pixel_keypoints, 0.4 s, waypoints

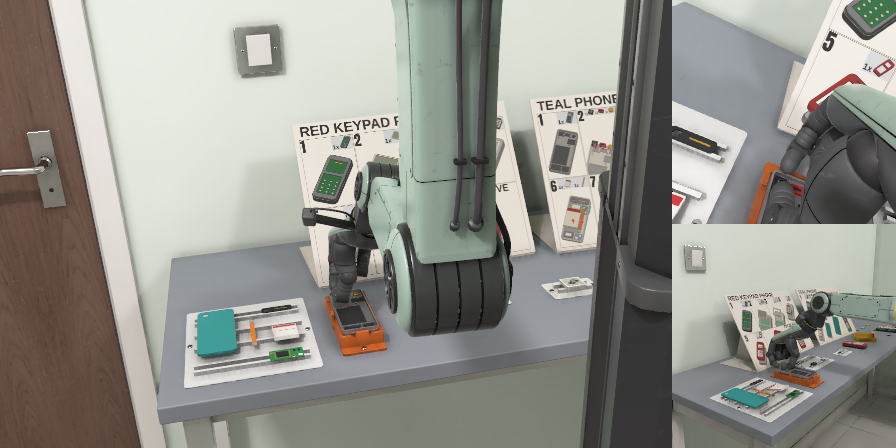R 1 118 1125, -16 92 35, -9 -36 93, 4, tips 22 39 129, 24 70 131, 8 54 78, -13 50 69. Base. Camera 1350, -6 -93 -37

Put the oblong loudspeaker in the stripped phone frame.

R511503500500610498499598502t500499500i499505500m500499511r500498510 B500500500
